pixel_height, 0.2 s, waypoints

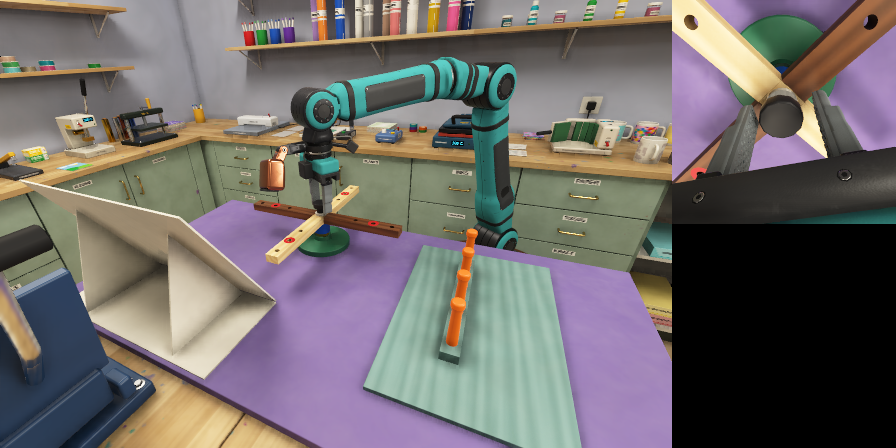R -51 326 726, 0 100 0, 52 0 -86, 49. Camera 440, -2 47 88, 100 5 0

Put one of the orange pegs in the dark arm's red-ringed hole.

R320202116500501500500
